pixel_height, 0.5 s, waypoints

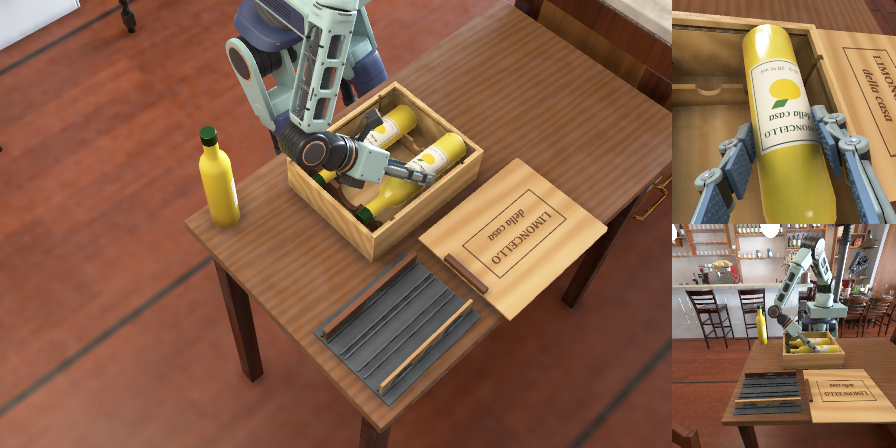R 155 1207 876, 73 64 26, 61 -43 -67, 55. Base. Camera 1287, 0 85 53, 100 -1 0

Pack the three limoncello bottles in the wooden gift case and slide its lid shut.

R410180052500500501490 B500500500
